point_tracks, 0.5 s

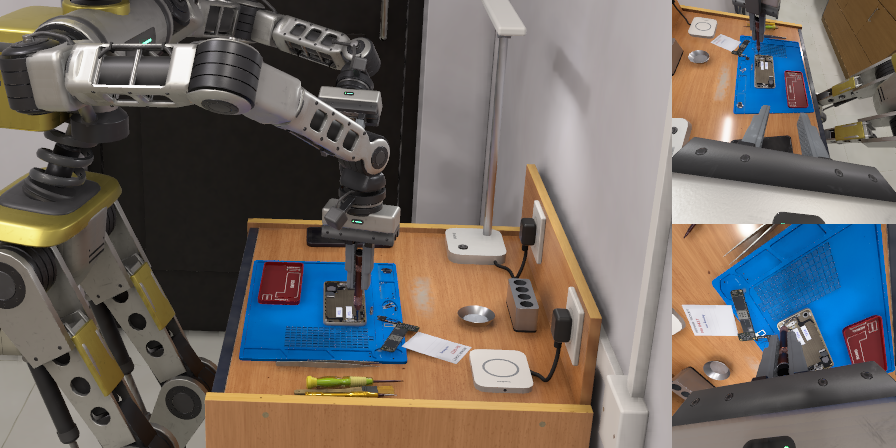R 35 86 1732, -3 92 39, -97 -12 23, 11. L 5 -132 1990, -20 85 -49, -97 -11 21, 40. Base. Camera 825, 3 -92 -38
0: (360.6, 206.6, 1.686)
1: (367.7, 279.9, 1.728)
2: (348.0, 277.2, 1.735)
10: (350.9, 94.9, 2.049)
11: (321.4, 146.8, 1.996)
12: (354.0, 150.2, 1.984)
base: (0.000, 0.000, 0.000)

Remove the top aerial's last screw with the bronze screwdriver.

0: (361.0, 208.7, 1.687)
1: (364.7, 281.0, 1.733)
2: (351.8, 280.3, 1.734)
10: (351.0, 94.9, 2.049)
11: (321.4, 146.8, 1.996)
12: (354.0, 150.2, 1.984)
